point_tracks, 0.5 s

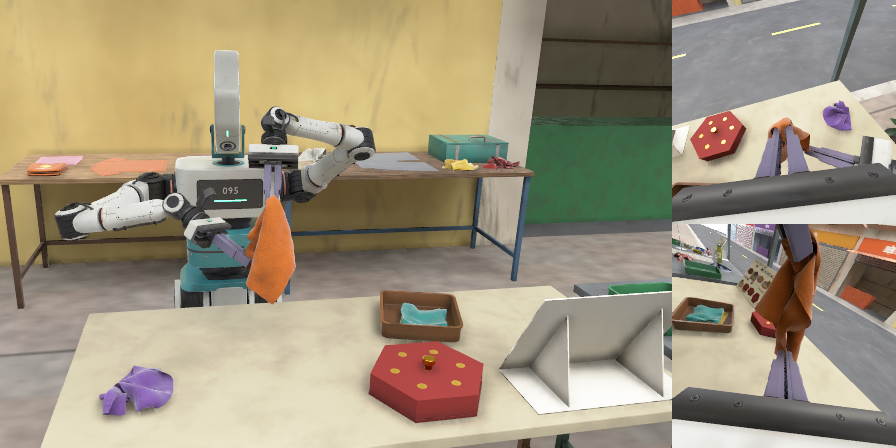R -227 95 1556, 77 55 -31, -41 7 -91, 2. L -161 -52 1522, 1 88 -48, -100 -2 -6, 9. Base. Camera 1606, 4 -95 -30
0: (212.9, 234.0, 1.593)
1: (248.6, 259.6, 1.566)
2: (244.0, 260.7, 1.546)
10: (272.3, 162.5, 1.579)
11: (264.7, 202.2, 1.521)
12: (276.5, 202.4, 1.523)
base: (0.000, 0.000, 0.000)

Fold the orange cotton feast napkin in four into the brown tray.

0: (209.8, 213.6, 1.582)
1: (238.0, 246.4, 1.547)
2: (234.2, 245.1, 1.529)
10: (290.9, 163.8, 1.588)
11: (277.9, 202.0, 1.530)
12: (285.6, 202.7, 1.527)
